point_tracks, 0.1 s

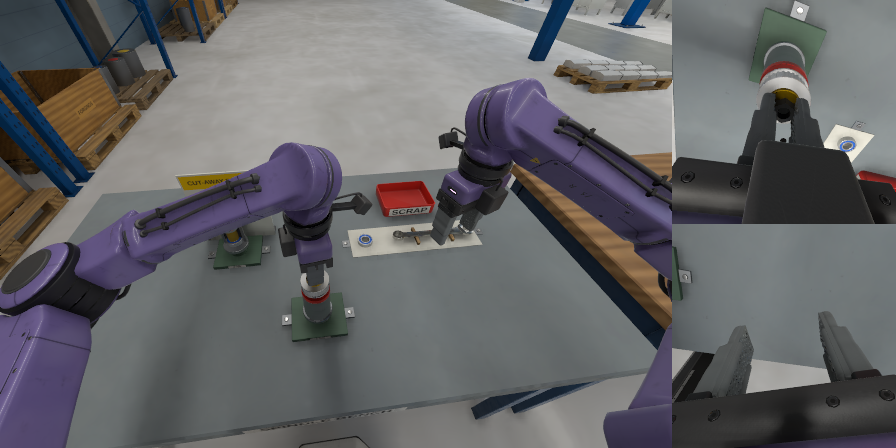R 215 9 493, 0 69 72, 89 -34 32, 62. L -40 87 485, 0 70 72, -25 -69 67, 18. Base. Head -7 46. Camera 588, 0 -70 -72
0: (477.8, 173.5, 0.407)
1: (435.7, 235.6, 0.480)
2: (469.2, 220.3, 0.507)
10: (308.2, 225.5, 0.399)
11: (311.0, 263.1, 0.498)
12: (315.2, 280.3, 0.473)
base: (0.000, 0.000, 0.000)
head: (-0.120, 0.801)

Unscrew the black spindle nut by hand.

10: (308.2, 225.4, 0.400)
11: (310.1, 267.6, 0.491)
12: (315.9, 275.3, 0.480)
